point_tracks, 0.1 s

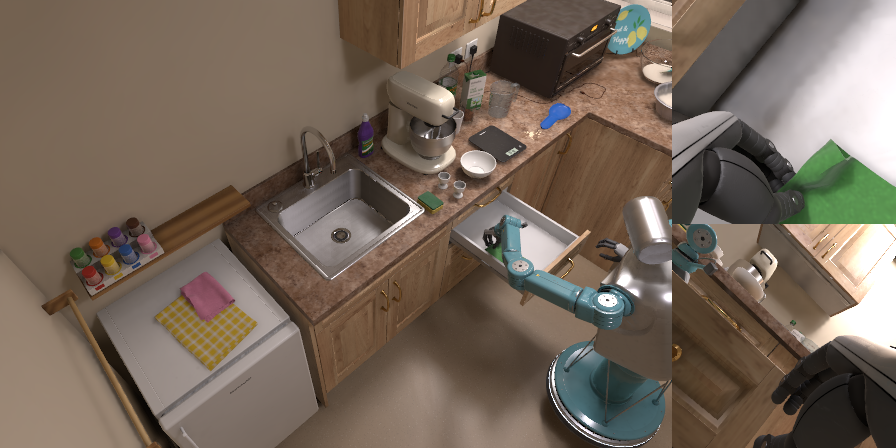R 1155 115 2097, -48 -5 88, -43 -86 -28, 32, tips 15 23 125, 21 70 125, 4 70 125. L 712 101 2180, 18 78 60, 50 45 -74, 1, tips 16 -42 123, 21 -57 124, 5 -58 124. Base. Camera 2399, -6 -66 -75
0: (627.9, 252.2, 1.992)
1: (601.7, 254.4, 2.104)
2: (598.4, 244.5, 2.090)
3: (0.015, 0.023, 0.125)
4: (0.021, 0.070, 0.125)
5: (0.004, 0.070, 0.125)
10: (492.6, 224.5, 2.108)
11: (493.9, 246.3, 2.172)
12: (490.5, 244.1, 2.188)
13: (0.016, -0.042, 0.123)
14: (0.021, -0.057, 0.124)
15: (0.005, -0.058, 0.124)
base: (0.000, 0.000, 0.000)

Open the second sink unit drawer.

5: (0.003, 0.070, 0.125)
10: (492.2, 224.5, 2.111)
11: (493.2, 246.1, 2.176)
12: (490.0, 243.9, 2.190)
13: (0.017, -0.055, 0.117)
14: (0.020, -0.048, 0.121)
15: (0.005, -0.055, 0.123)
